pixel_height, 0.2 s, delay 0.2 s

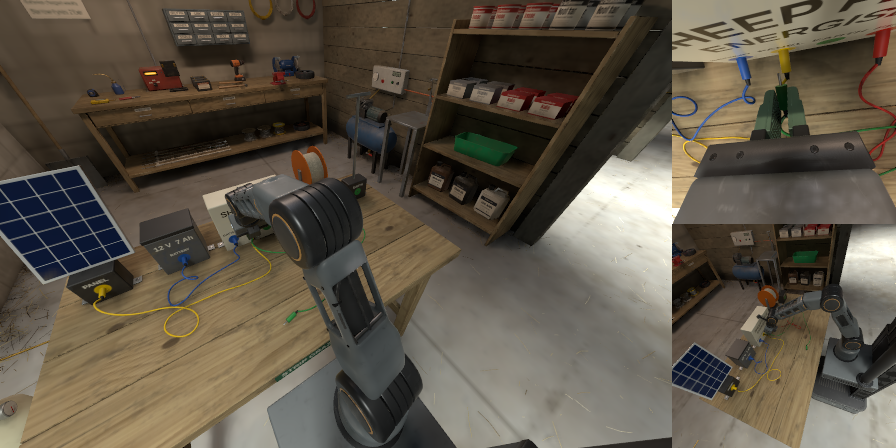R -274 502 526, -24 91 35, 83 0 56, 12. Base. Camera 601, 0 66 75, 100 0 0

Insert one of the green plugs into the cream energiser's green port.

R264231073500501500488 B500500500
